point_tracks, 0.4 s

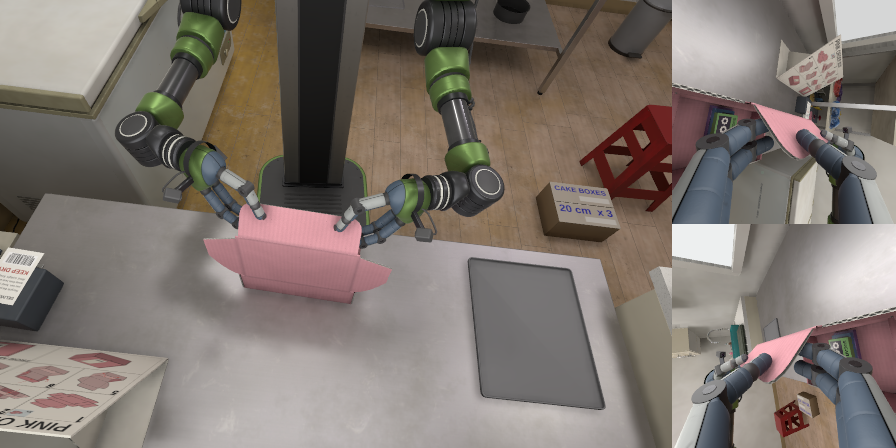R -147 -14 682, 68 70 21, -56 30 77, 23, tips 0 -22 146, 12 19 147, -12 18 146. L 22 12 682, -86 46 22, -44 -46 -77, 24, tips 0 22 146, 12 -19 147, -12 -18 147. Base. Camera 1624, 8 -51 -85
0: (200.0, 164.8, 0.656)
1: (256.4, 210.9, 0.665)
2: (246.7, 218.8, 0.698)
3: (0.000, -0.022, 0.146)
4: (0.012, 0.019, 0.147)
5: (-0.012, 0.018, 0.146)
10: (409.3, 197.6, 0.655)
11: (342.5, 224.3, 0.665)
12: (352.8, 235.4, 0.698)
13: (0.000, 0.022, 0.146)
14: (0.012, -0.019, 0.147)
15: (-0.012, -0.018, 0.147)
base: (0.000, 0.000, 0.000)

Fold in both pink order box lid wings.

0: (206.9, 166.2, 0.681)
1: (257.2, 214.0, 0.691)
2: (249.0, 221.0, 0.707)
3: (0.000, -0.017, 0.145)
4: (0.012, 0.018, 0.147)
5: (-0.012, 0.018, 0.147)
10: (405.8, 197.5, 0.680)
11: (344.0, 227.6, 0.690)
12: (351.3, 237.2, 0.706)
13: (0.000, 0.017, 0.145)
14: (0.012, -0.017, 0.146)
15: (-0.012, -0.018, 0.146)
